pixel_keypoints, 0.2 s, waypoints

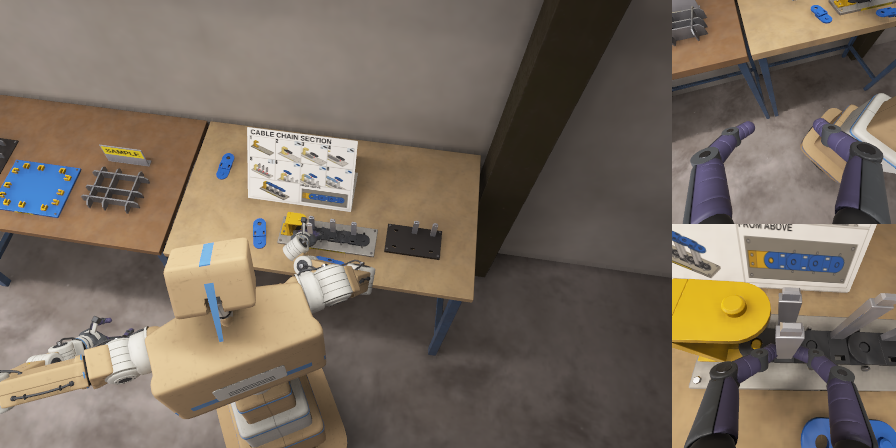R -99 32 2104, 16 -22 96, 98 14 -13, 13, tips 0 -14 144, 0 16 145. L -698 329 1787, 30 -19 94, 91 35 -22, 68, tips 0 43 146, 0 -42 147. Base. Camera 1895, -1 -50 -87

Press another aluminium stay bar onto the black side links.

R466524503471512503476513503t500530481i500456470 L257672500296660499271642500t500501500i500500500 B500500500
